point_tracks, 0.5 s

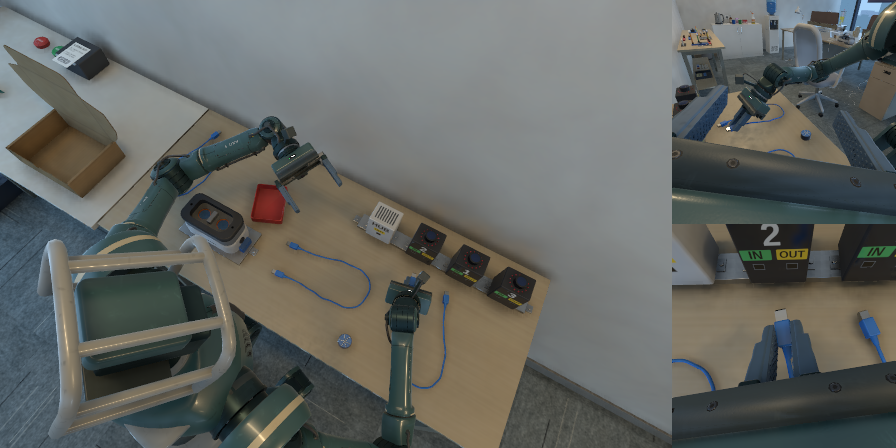R 216 166 1066, 28 -26 92, 94 27 -21, 15. L -46 -71 899, 54 79 -29, -84 54 -9, 110. Base. Camera 1889, 5 -45 -89
0: (406.5, 300.6, 0.955)
1: (405.1, 279.5, 1.070)
2: (417.1, 283.2, 1.062)
10: (290.5, 156.2, 0.934)
11: (292.9, 207.8, 0.893)
12: (338.6, 178.9, 0.905)
base: (0.000, 0.000, 0.000)

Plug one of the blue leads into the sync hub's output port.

0: (384.2, 282.5, 0.948)
1: (397.6, 262.9, 1.050)
2: (404.3, 265.6, 1.042)
10: (290.4, 156.2, 0.934)
11: (292.8, 207.8, 0.893)
12: (338.5, 178.9, 0.905)
